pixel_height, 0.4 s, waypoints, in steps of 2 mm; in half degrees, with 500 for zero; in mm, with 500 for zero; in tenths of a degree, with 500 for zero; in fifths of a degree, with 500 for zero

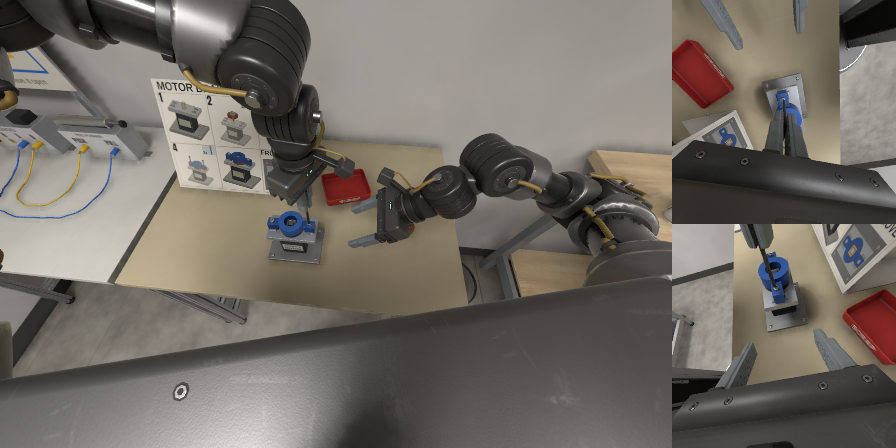R 46 474 279, -73 68 8, 11 0 99, 80. L -65 405 292, 0 100 0, -53 0 -85, 5. Base. Head -8 59. Camera 1466, 0 86 51, 100 0 0

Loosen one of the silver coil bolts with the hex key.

R355225496 L304202530500499500495 B500500500
